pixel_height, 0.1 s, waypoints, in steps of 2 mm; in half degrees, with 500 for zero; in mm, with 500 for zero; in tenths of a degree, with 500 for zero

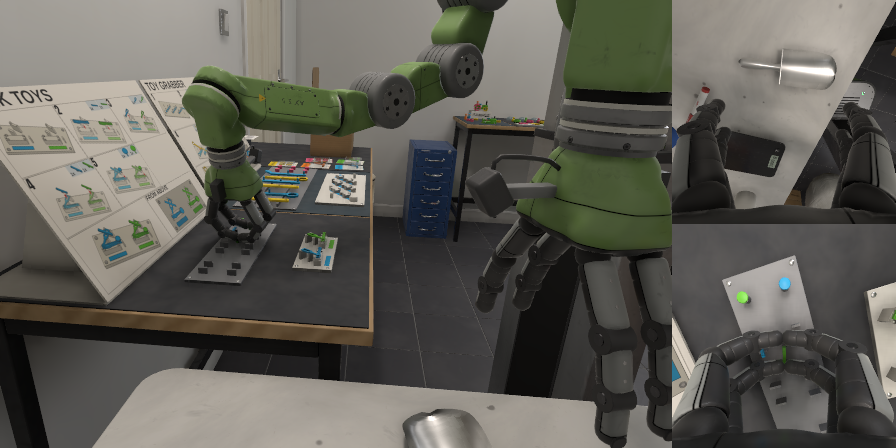R -155 294 746, 9 96 26, 94 0 -34, 0, tips 18 -8 130, 18 6 130, -18 8 130, -18 -7 131. L 174 192 282, 0 100 0, -19 0 98, 126, tips 18 74 147, 18 -74 147, -18 -74 147, -18 74 147. Base. Camera 1108, 1 34 94, 100 -4 0

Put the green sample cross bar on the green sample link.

R244235407500500500500t500500500i500498499m500497498r500503498 L557345459500500500500 B500500500
